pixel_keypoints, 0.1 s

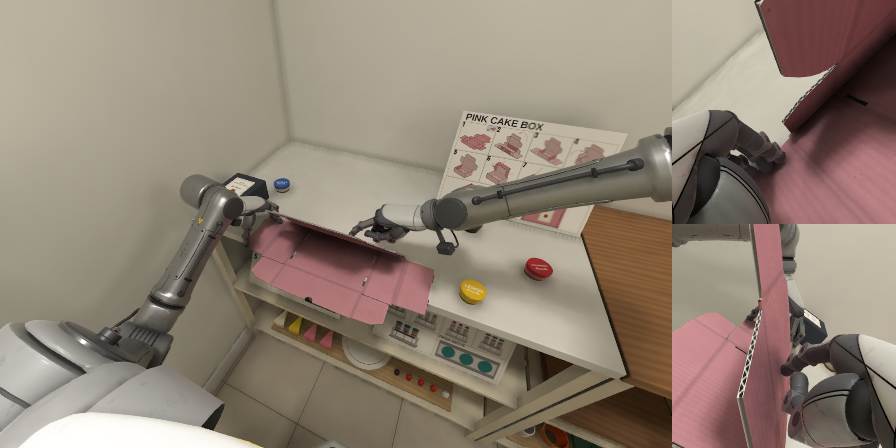R 105 50 645, -22 62 75, -84 -51 18, 0, tips 27 86 102, 33 119 130, 6 43 71, -11 40 63. L -219 21 793, 1 71 71, -60 57 -56, 104, tips 9 11 133, 25 -113 135, 7 -113 135, -11 -113 131. Base. Head 25 43. Camera 1434, 0 -73 -69

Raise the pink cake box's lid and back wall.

R572466544555517538548511538t500500499i500498501m500500499r500500500 L419467514413529513441497507t501494502i500500500m496501501 B500500500 E499500
